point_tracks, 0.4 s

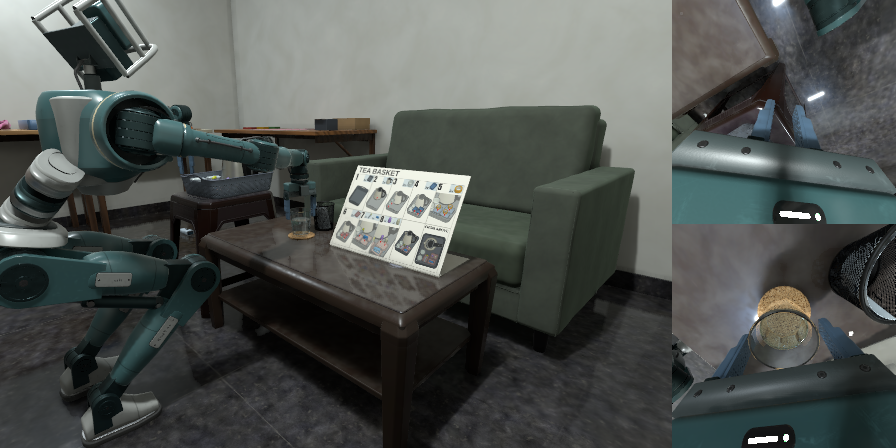R -131 -36 1398, 1 96 26, 86 -14 49, 92. L -567 -203 1428, 1 96 26, -100 3 -7, 27. Base. Camera 817, -1 -96 -26
0: (298.7, 181.4, 1.366)
1: (285.9, 215.4, 1.371)
2: (313.0, 211.6, 1.425)
10: (182.4, 137.4, 1.396)
11: (179.7, 169.8, 1.426)
12: (192.3, 169.6, 1.430)
base: (0.000, 0.000, 0.000)

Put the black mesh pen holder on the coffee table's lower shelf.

0: (299.7, 169.4, 1.333)
1: (285.1, 204.4, 1.335)
2: (315.8, 200.5, 1.395)
10: (182.4, 137.3, 1.396)
11: (179.7, 169.7, 1.426)
12: (192.3, 169.5, 1.430)
